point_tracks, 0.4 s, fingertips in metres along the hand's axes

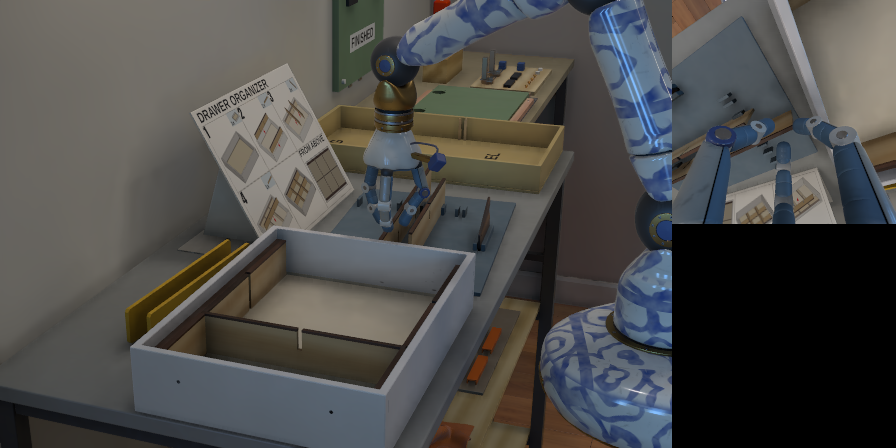R 87 -9 1636, -1 93 37, -97 9 -24, 25, tips 0 -21 147, 18 10 146, -18 10 147. Camera 696, 0 -93 -36
0: (392.1, 144.7, 1.592)
1: (403.6, 216.2, 1.641)
2: (376.3, 218.7, 1.631)
3 thumb: (0.000, -0.021, 0.147)
4 index: (0.018, 0.010, 0.146)
5 middle: (-0.018, 0.010, 0.147)

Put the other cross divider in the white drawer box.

0: (414.9, 128.6, 1.699)
1: (426.2, 197.7, 1.742)
2: (399.4, 196.8, 1.745)
